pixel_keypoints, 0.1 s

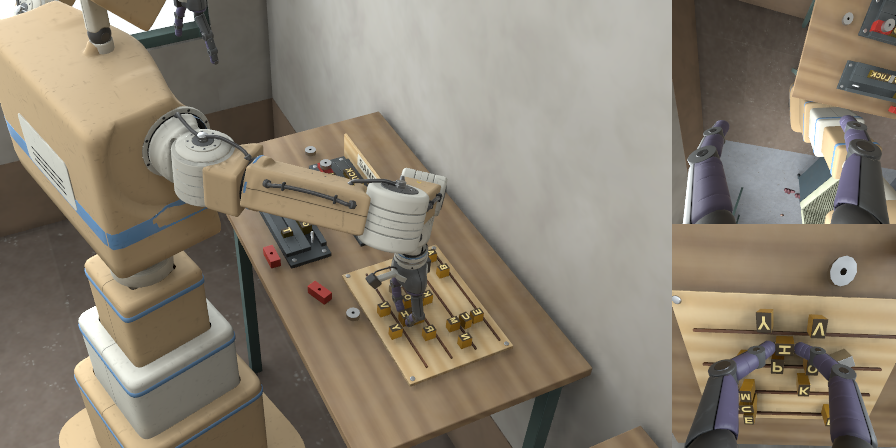R 133 171 1603, -1 74 67, -40 -62 67, 21, tips 0 -18 146, 0 19 147. L -310 -399 1852, 0 74 68, 63 53 -57, 126, tips 0 75 146, 0 -74 147. Base. Camera 1239, 0 -73 -68

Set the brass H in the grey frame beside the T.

R572566500571638504565624497t500503499i500496499 L354157500 B500500500
